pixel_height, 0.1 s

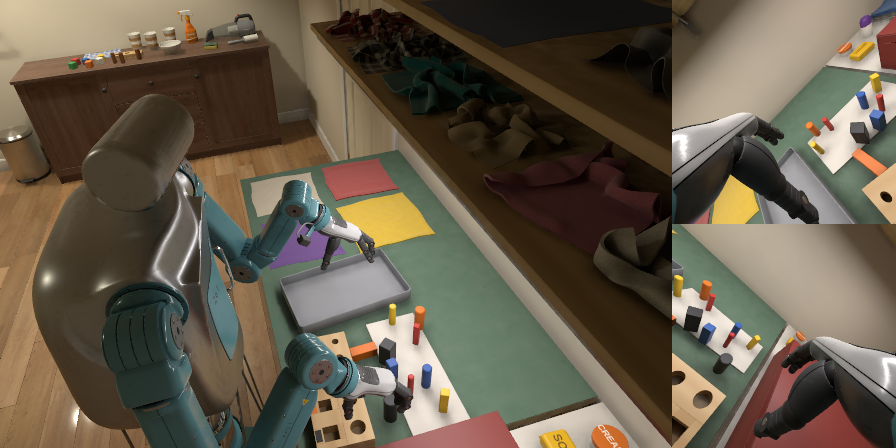R 22 817 506, 0 100 0, 98 0 20, 82, tips 15 -2 124, 21 94 126, 4 96 125. L -19 790 888, 0 100 0, -98 0 -20, 96, tips 15 12 123, 21 -106 124, 4 -106 125. Base. Camera 1033, -4 60 80, 100 6 0

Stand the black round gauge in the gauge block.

R377397207500500500479t500512500i500489500m500488500 L346261243
